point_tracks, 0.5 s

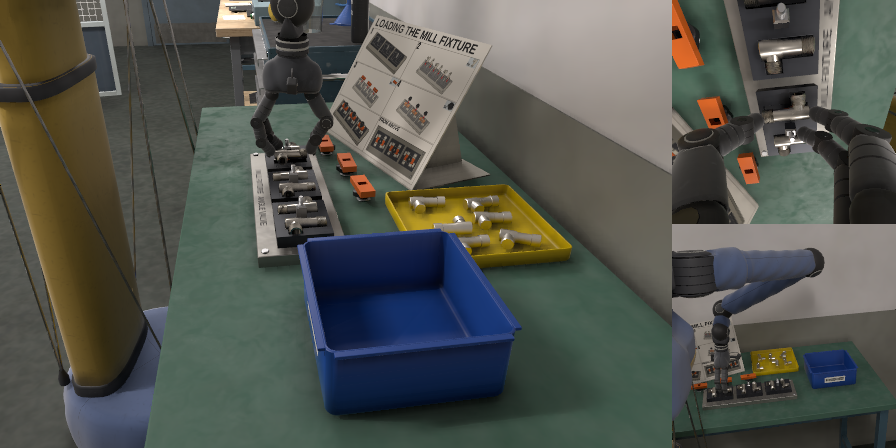R -87 -158 1098, -4 85 52, -100 -4 -2, 51, tips 0 -38 176, 15 42 178, -15 29 177. Base. Camera 456, 0 -88 -47
0: (291.2, 83.7, 1.036)
1: (309.1, 143.9, 1.099)
2: (273.2, 142.5, 1.098)
3: (0.000, -0.038, 0.176)
4: (0.015, 0.042, 0.178)
5: (-0.015, 0.029, 0.177)
base: (0.000, 0.000, 0.000)

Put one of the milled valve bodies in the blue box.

0: (292.3, 90.0, 1.029)
1: (306.4, 150.1, 1.092)
2: (277.8, 149.0, 1.091)
3: (0.000, -0.028, 0.174)
4: (0.015, 0.029, 0.176)
